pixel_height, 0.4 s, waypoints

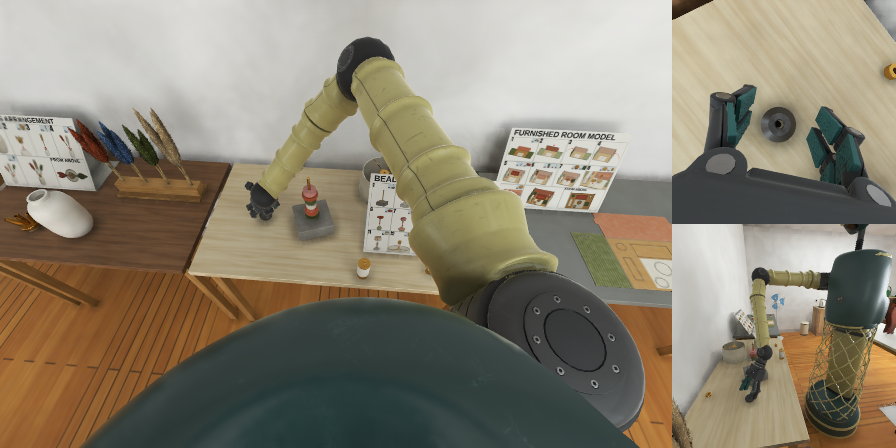R -290 858 684, -27 85 45, 85 -1 53, 76. Base. Head -30 55. Camera 918, 0 82 57, 100 0 0

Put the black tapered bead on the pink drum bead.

R263210029 B500500500 E501500
